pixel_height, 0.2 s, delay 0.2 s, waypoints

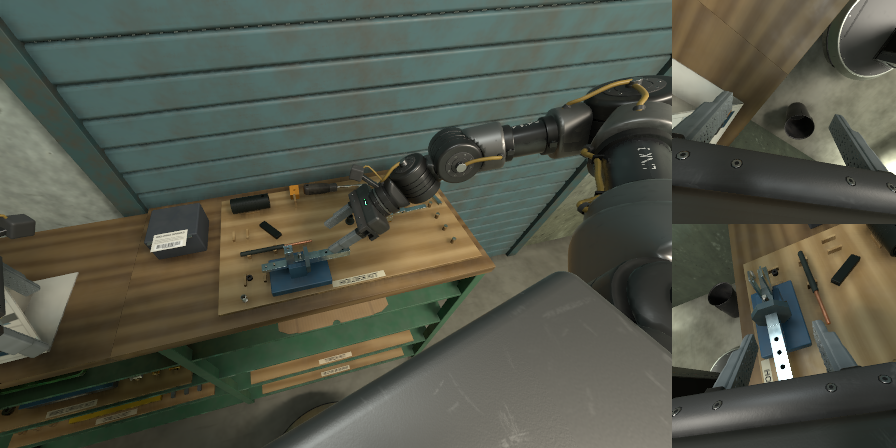R -7 477 371, -76 63 -16, -15 7 99, 63. L -460 405 160, 0 100 0, 64 0 -77, 110. Base. Head -27 50. Camera 596, 0 76 64, 100 0 0

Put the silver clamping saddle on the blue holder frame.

R370208118477534464462 L029315190 B500500500 E501500
